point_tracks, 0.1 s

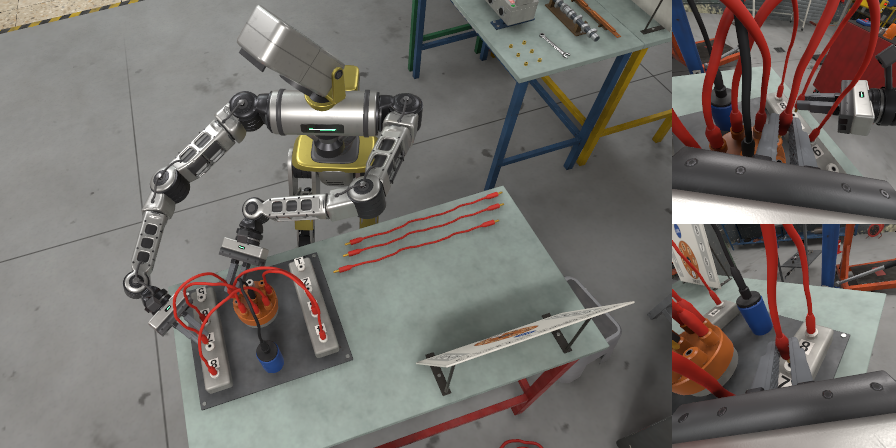R -344 286 1236, 77 63 2, -56 71 -43, 14. L -262 164 1233, -28 95 -11, -94 -25 24, 14. Base. Camera 1275, -7 -56 -83
0: (162.9, 305.7, 1.234)
1: (204.4, 330.0, 1.244)
2: (195.2, 340.8, 1.229)
10: (245.9, 242.5, 1.246)
11: (225.8, 286.0, 1.237)
12: (237.7, 289.7, 1.229)
base: (0.000, 0.000, 0.000)

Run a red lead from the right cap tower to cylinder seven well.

0: (163.8, 306.2, 1.234)
1: (203.4, 332.7, 1.241)
2: (198.0, 339.1, 1.233)
10: (246.3, 243.6, 1.247)
11: (228.7, 287.9, 1.236)
12: (235.8, 290.1, 1.231)
